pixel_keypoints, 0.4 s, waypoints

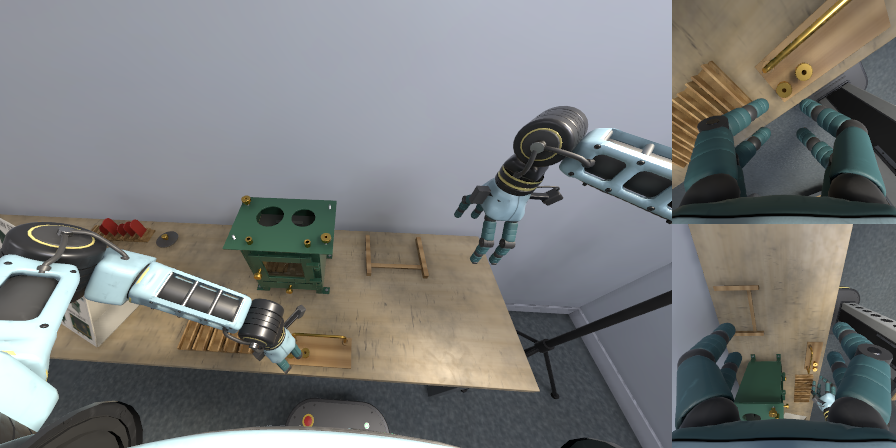R 292 21 504, -2 65 76, -5 76 -65, 101, tips 19 -59 131, 19 59 131, -19 59 131, -19 -59 131. L -136 323 614, 0 64 77, 74 51 -43, 31, tips 19 24 132, 19 -24 131, -19 -23 131, -19 23 131. Base. Camera 782, 0 -64 -77

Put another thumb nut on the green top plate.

R670449500629481504649552496t500500500i500501500m500500500r500499500 L441683600456711584443687588t500501500i500500500m500500500r500500500 B500500500
